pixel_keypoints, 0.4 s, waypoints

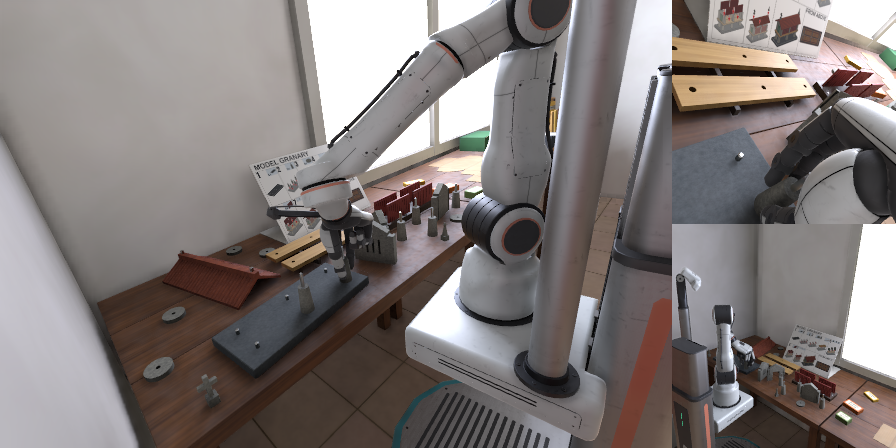R 19 104 786, 14 89 43, 18 -45 88, 19, tips 22 45 177, 35 84 179, 9 86 178, -14 61 79, -31 59 73. Base. Camera 1255, -13 -92 -38

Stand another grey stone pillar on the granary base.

R500496502505570496508555505t500495500i500506500m500505500r500500501l501500501 B500500500
